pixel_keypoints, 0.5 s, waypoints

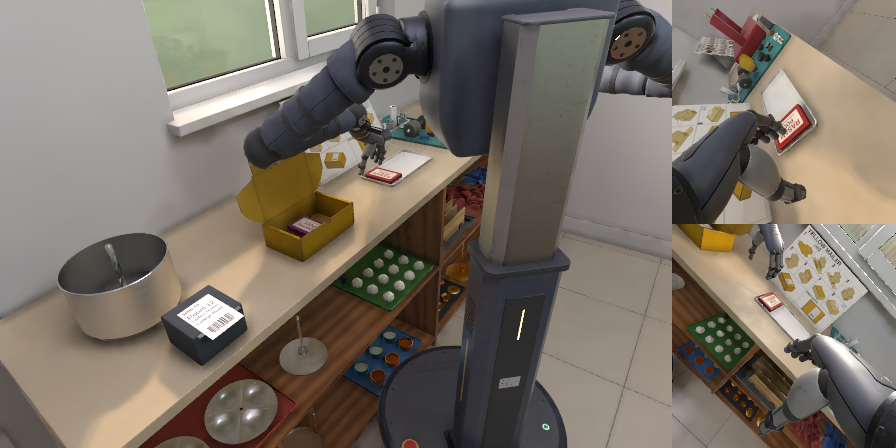R 514 -260 1331, -1 83 55, -91 -23 34, 96, tips 15 -12 123, 21 106 124, 4 106 125, -12 106 122, -28 102 103. L 108 -182 1355, -9 78 62, -63 44 -64, 78, tips 15 0 124, 21 -93 126, 4 -93 125, -13 -95 121, -28 -95 107. Base. Camera 1433, -8 -85 -52

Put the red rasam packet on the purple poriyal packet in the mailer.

R675314500t500500500i500500500m500500500r500500500l500502499 L552352566537410562555393563t500500501i500500500m500499500r500499500l500500500 B500500500
